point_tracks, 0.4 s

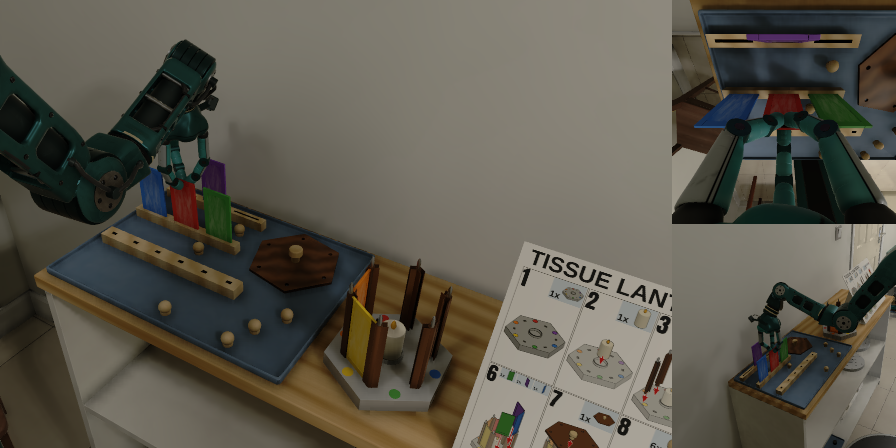R -282 -84 1027, -9 83 55, 54 51 -67, 2, tips 0 -8 152, 7 4 153, -11 6 153. Base. Camera 668, 8 -82 -57
0: (177.7, 116.9, 0.961)
1: (180.1, 174.9, 1.034)
2: (184.4, 180.3, 1.019)
3: (0.000, -0.008, 0.152)
4: (0.007, 0.004, 0.153)
5: (-0.011, 0.006, 0.153)
base: (0.000, 0.000, 0.000)

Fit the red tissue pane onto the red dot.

0: (177.1, 104.6, 0.948)
1: (175.2, 159.2, 1.036)
2: (188.5, 174.9, 0.992)
3: (0.000, 0.025, 0.127)
4: (-0.030, -0.018, 0.112)
5: (0.029, -0.017, 0.113)
